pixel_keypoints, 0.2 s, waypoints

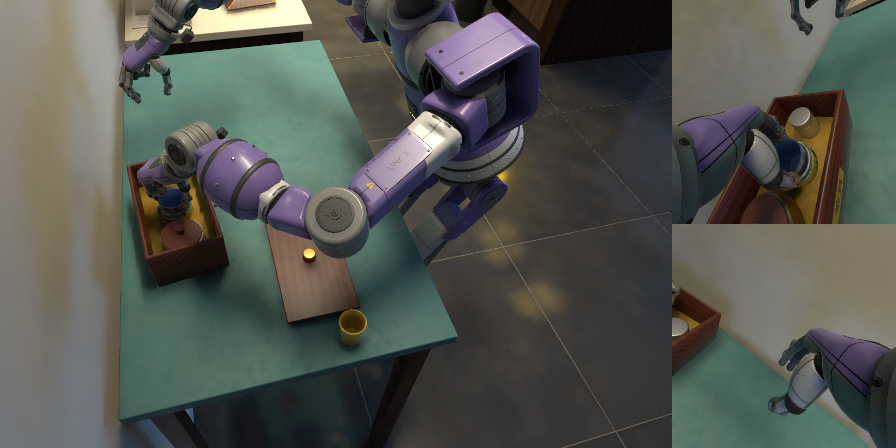R -429 -305 1085, -4 63 78, -93 26 -26, 51, tips 15 13 124, 24 80 125, 6 80 125, -10 40 66. L -343 -55 977, -5 63 77, 92 33 -21, 50, tips 14 -15 124, 24 -80 125, 6 -80 125, -10 -43 56. Base. Camera 820, 4 -63 -77

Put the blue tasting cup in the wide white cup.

R301233500331299499302308501t500500500i500499500m500500500r500500499 L323400506349469507327456504t501482497i499509499m500509499r500500500 B500500500
